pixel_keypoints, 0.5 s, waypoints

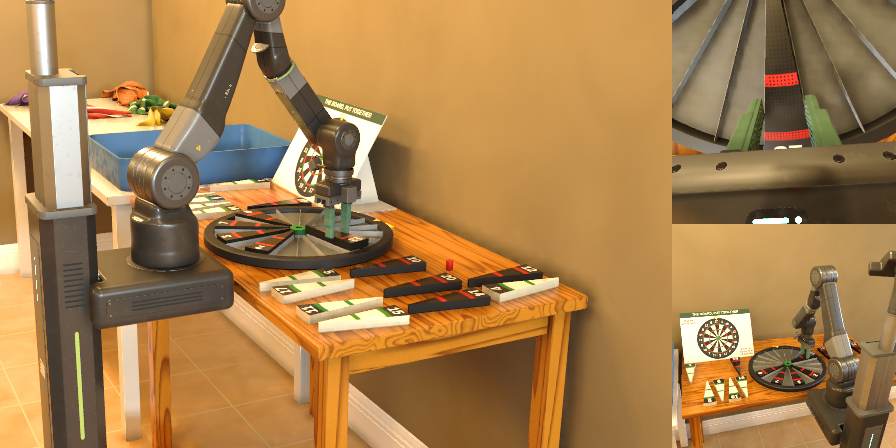R 3 16 2284, -2 96 28, 70 -18 69, 40. Base. Camera 700, 2 -96 -28

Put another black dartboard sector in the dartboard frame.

R502442502492519503507513500 B500500500
